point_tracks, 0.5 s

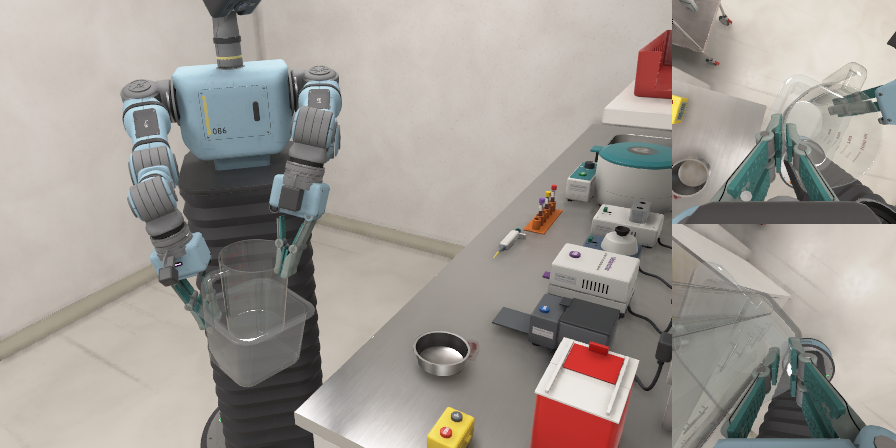R -225 158 974, 29 86 42, -96 26 13, 11. L -85 69 917, -21 96 17, -93 -25 26, 4. Camera 708, -5 -91 -42
0: (180.2, 255.9, 0.924)
1: (215.9, 310.2, 0.972)
2: (199.9, 314.4, 0.976)
10: (298.7, 194.3, 0.896)
11: (277.8, 262.2, 0.920)
12: (290.9, 266.1, 0.914)

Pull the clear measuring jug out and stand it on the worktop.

0: (179.7, 255.1, 0.924)
1: (213.1, 310.1, 0.973)
2: (202.5, 312.9, 0.975)
10: (301.5, 161.0, 0.873)
11: (280.6, 231.8, 0.896)
12: (291.8, 235.0, 0.891)
